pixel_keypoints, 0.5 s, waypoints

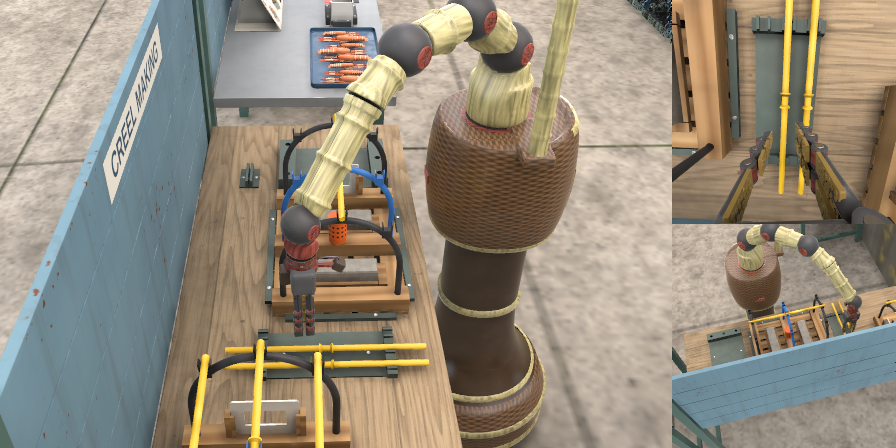R -74 219 1688, -1 78 62, 12 62 -78, 37. Base. Camera 1324, 1 -79 -61

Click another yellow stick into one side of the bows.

R466614524468656523468684523
